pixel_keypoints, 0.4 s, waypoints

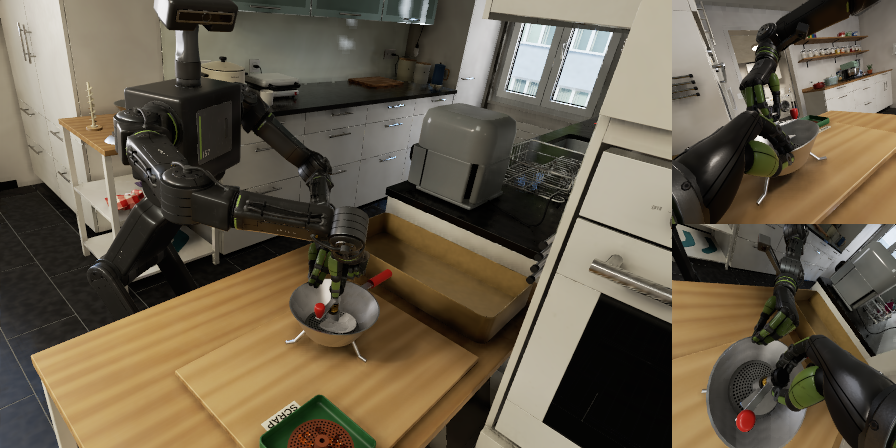R 2 136 958, -12 89 44, 18 -42 89, 26, tips 14 27 124, 24 67 126, 6 68 125, -10 40 66, -21 39 59. L -53 136 1052, -25 92 -31, -48 16 86, 0, tips 16 -41 124, 24 -55 125, 8 -52 125, -10 -43 56, -22 -42 50. Base. Camera 1527, 10 -89 -45

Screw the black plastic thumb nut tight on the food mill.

R506521500493595514504590488t503520494i498487497m499490497r500500495l501500496 L490514500474584503480584497t501482493i499504499m496516490r500501500l501500500 B500500500
